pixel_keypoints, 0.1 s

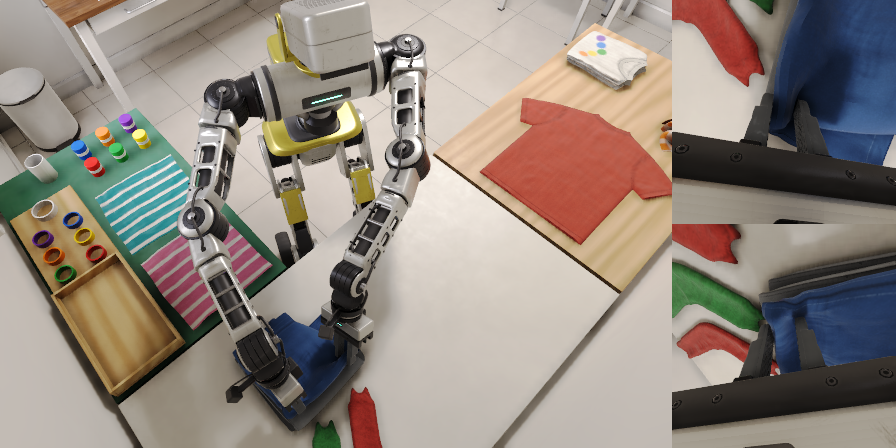R -86 377 942, 27 71 65, -61 -40 68, 25. L 21 291 991, -2 87 49, -72 -36 60, 25. Base. Camera 1061, -3 -51 -86

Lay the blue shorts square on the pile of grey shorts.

R439723495468781487451748504 L510631495497680504520706488 B500500500
